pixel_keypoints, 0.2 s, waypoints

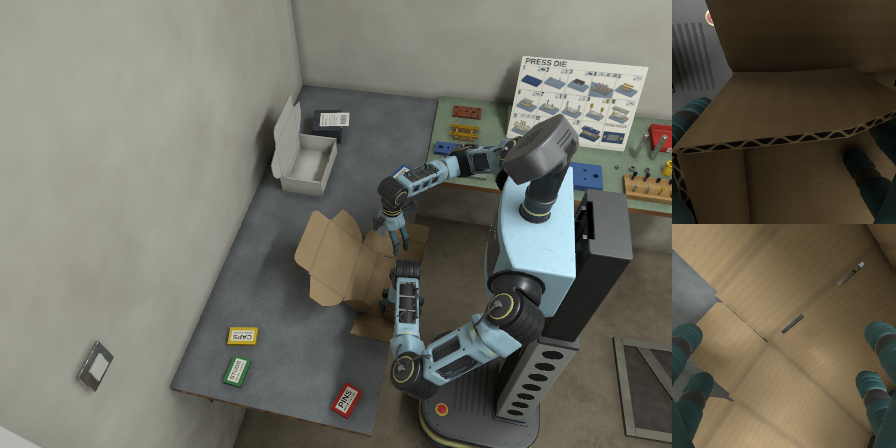R 174 41 1674, 5 61 79, 50 67 -55, 100, tips 18 -59 131, 19 58 132, -19 58 131, -19 -58 131. L 198 262 1611, 2 59 80, -96 -22 19, 84, tips 19 51 131, 19 -50 132, -19 -51 131, -19 50 131. Base. Camera 1462, -6 -61 -79

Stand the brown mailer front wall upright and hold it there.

R554480501541495502566535500i500500500m500500500r500500500 L564599506548622505578633504t499500500i500500500m500500499r500503501 B500500500
